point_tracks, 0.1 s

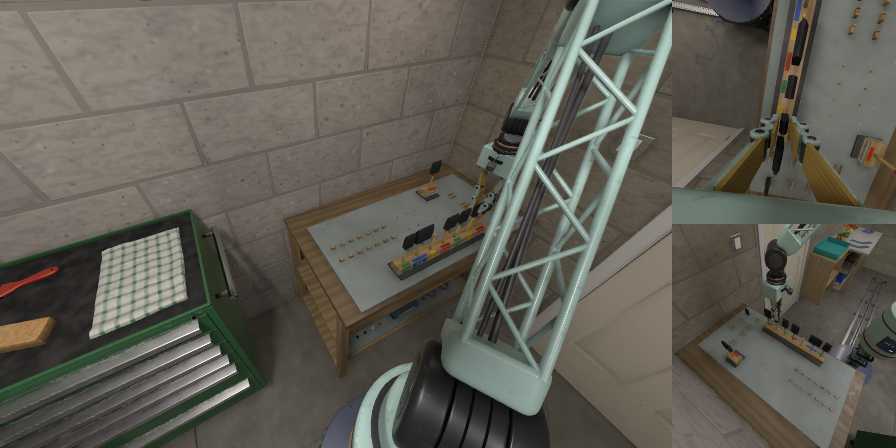R 571 -76 1008, 1 73 68, -52 -58 62, 20. Base. Camera 860, 0 -72 -70
0: (490.8, 178.4, 0.926)
1: (482.7, 206.7, 0.996)
2: (474.0, 201.4, 1.021)
base: (0.000, 0.000, 0.000)

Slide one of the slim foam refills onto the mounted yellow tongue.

0: (490.8, 178.4, 0.926)
1: (483.9, 207.4, 0.993)
2: (472.9, 200.7, 1.024)
